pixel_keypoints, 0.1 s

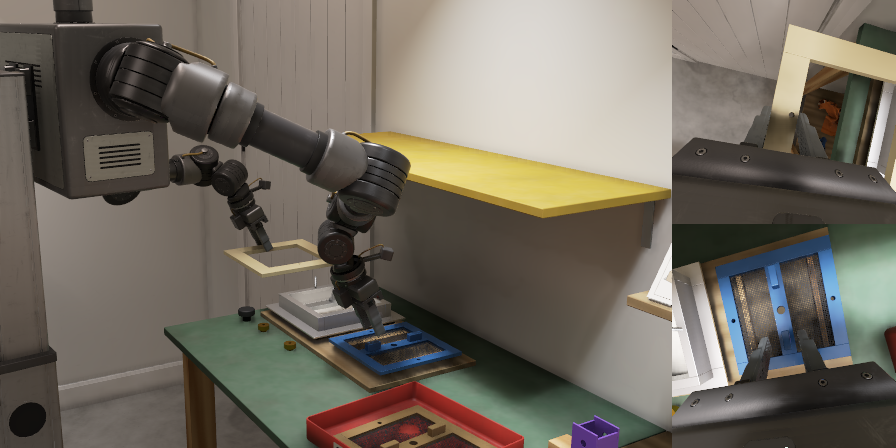R 74 207 1693, 36 83 42, 50 20 -84, 38. L -190 53 2189, 38 82 44, 51 22 -84, 36. Base. Camera 1456, 0 -97 -24

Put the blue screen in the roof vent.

R515584501529649499542660502 L408473500429529507426527493 B500500500
